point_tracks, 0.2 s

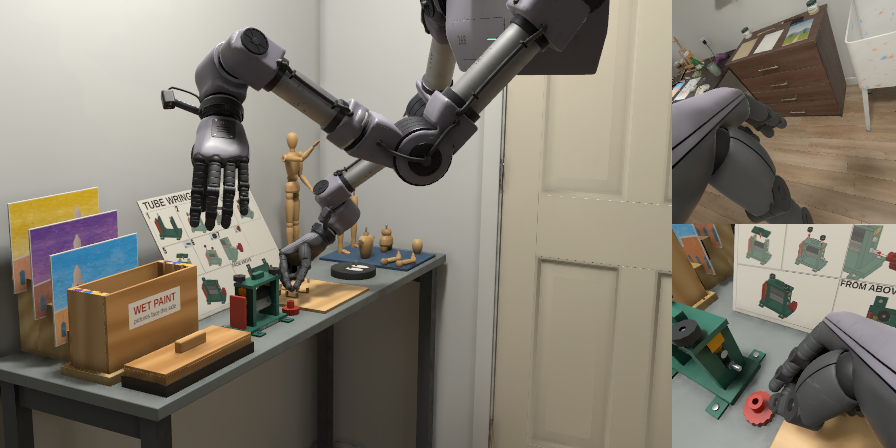R -103 142 2044, -7 88 -48, -95 9 29, 0, tips 14 37 124, 21 52 126, 5 51 125, -11 40 66, -27 38 60. L -191 -18 1245, -12 98 18, -15 -20 97, 96, tips 15 12 123, 26 -105 124, 5 -106 125, -16 -106 122, -40 -102 103. Base. Camera 601, 0 -98 -20
0: (295.7, 238.3, 2.101)
1: (295.3, 283.2, 2.041)
2: (287.3, 283.8, 2.047)
3: (0.014, 0.037, 0.124)
4: (0.021, 0.052, 0.126)
5: (0.005, 0.051, 0.125)
6: (-0.011, 0.040, 0.066)
7: (-0.027, 0.038, 0.060)
10: (209.7, 127.0, 1.224)
11: (201.6, 203.5, 1.301)
12: (202.0, 218.3, 1.189)
13: (0.015, 0.012, 0.123)
14: (0.026, -0.105, 0.124)
15: (0.005, -0.106, 0.125)
16: (-0.016, -0.106, 0.122)
17: (-0.040, -0.102, 0.103)
base: (0.000, 0.000, 0.000)

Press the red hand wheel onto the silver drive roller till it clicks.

0: (295.8, 238.3, 2.101)
1: (295.4, 283.2, 2.041)
2: (287.4, 283.8, 2.047)
3: (0.014, 0.038, 0.124)
4: (0.021, 0.053, 0.126)
6: (-0.012, 0.040, 0.066)
10: (209.8, 127.0, 1.224)
11: (201.6, 203.5, 1.302)
12: (202.0, 218.4, 1.189)
